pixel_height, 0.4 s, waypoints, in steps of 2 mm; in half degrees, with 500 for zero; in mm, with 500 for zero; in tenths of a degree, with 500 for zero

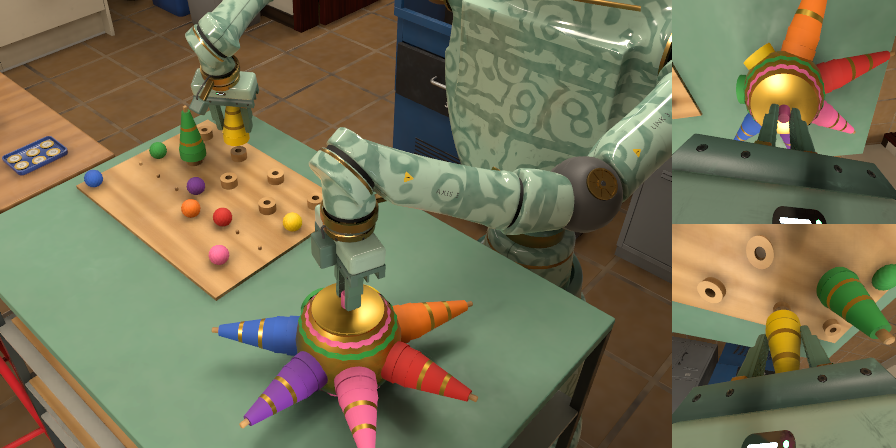R -208 749 1164, 4 96 26, -99 0 17, 45. L 6 686 650, -1 100 1, 41 1 -91, 16. Base. Camera 1700, -1 65 76, 100 2 0

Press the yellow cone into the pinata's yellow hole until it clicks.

R244133484479517517498 L348294505501500500484 B500500500
